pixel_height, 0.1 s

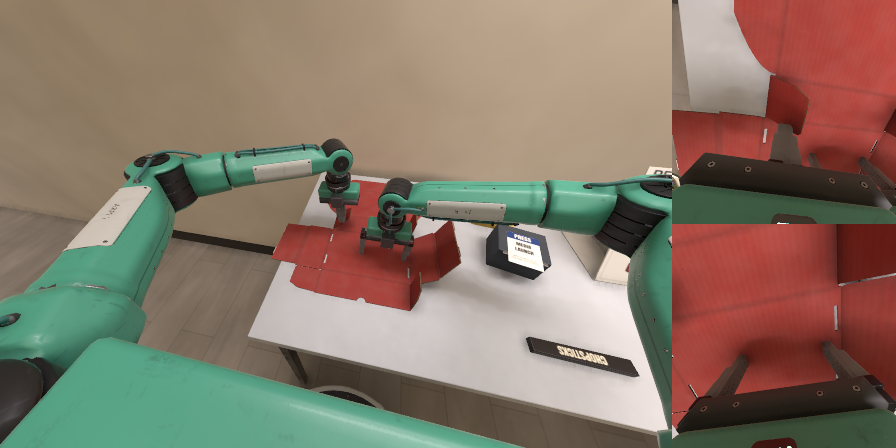R 137 532 399, 0 100 0, 98 0 -20, 110. L 18 490 505, 9 100 -2, 97 -9 -21, 0. Base. Camera 547, 0 72 70, 100 0 0

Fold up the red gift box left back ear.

R381254003500499501500 L330223065501500508500 B500500500
